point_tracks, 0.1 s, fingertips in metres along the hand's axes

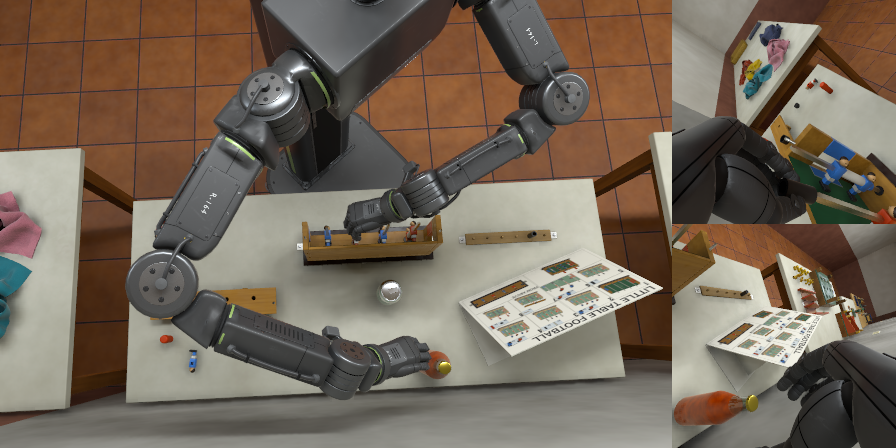R 119 253 925, 16 49 86, 88 -46 9, 50, tips 13 8 104, 18 71 105, 4 71 105, -11 71 102, -23 73 91. L 49 0 1065, -9 38 92, 99 -1 10, 4, tips 13 -29 104, 18 -50 106, 3 -43 104, -10 -42 102, -24 -43 92. Base. Camera 1946, 0 -21 -98
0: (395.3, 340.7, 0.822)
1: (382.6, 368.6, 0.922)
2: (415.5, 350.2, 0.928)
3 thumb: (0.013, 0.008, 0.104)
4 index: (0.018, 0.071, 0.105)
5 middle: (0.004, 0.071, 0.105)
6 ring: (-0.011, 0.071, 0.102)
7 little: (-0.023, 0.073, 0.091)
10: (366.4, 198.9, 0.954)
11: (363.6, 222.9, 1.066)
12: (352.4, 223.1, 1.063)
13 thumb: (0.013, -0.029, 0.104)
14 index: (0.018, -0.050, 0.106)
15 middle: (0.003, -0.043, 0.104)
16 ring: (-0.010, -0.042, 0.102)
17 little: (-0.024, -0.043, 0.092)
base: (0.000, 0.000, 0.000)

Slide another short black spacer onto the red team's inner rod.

0: (395.3, 340.6, 0.822)
1: (382.5, 368.5, 0.921)
2: (415.6, 350.0, 0.928)
3 thumb: (0.012, 0.008, 0.104)
5 middle: (0.004, 0.070, 0.105)
7 little: (-0.023, 0.072, 0.091)
10: (366.3, 199.8, 0.960)
11: (362.5, 223.4, 1.071)
12: (353.3, 223.5, 1.069)
13 thumb: (0.015, -0.040, 0.101)
14 index: (0.017, -0.038, 0.102)
15 middle: (0.003, -0.042, 0.104)
17 little: (-0.023, -0.043, 0.092)
